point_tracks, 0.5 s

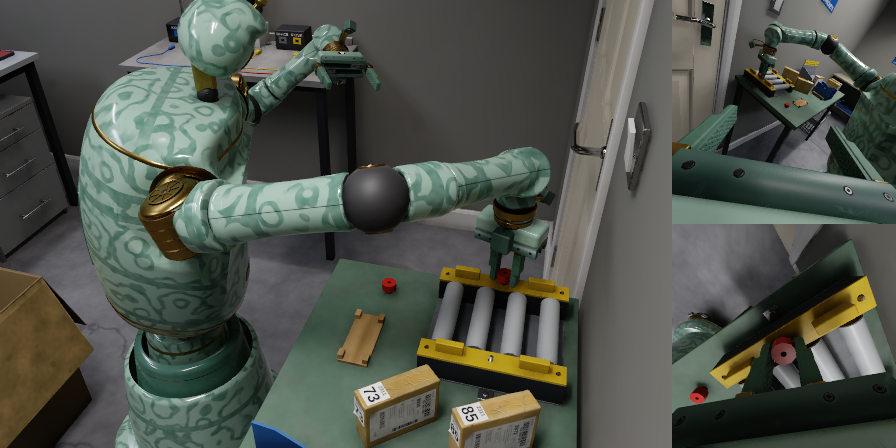R 300 92 1074, 4 83 56, 78 32 -54, 26. L 39 -326 1408, 28 66 -70, -94 6 -32, 110. Base. Camera 760, -4 -83 -56
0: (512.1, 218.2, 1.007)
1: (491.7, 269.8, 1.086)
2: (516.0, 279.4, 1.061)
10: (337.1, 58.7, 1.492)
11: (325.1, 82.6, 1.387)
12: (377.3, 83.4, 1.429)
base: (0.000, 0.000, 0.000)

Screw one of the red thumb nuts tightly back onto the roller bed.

0: (512.1, 217.5, 1.008)
1: (504.6, 270.2, 1.083)
2: (503.9, 277.1, 1.067)
10: (337.2, 58.8, 1.493)
11: (325.3, 82.7, 1.388)
12: (377.4, 83.5, 1.430)
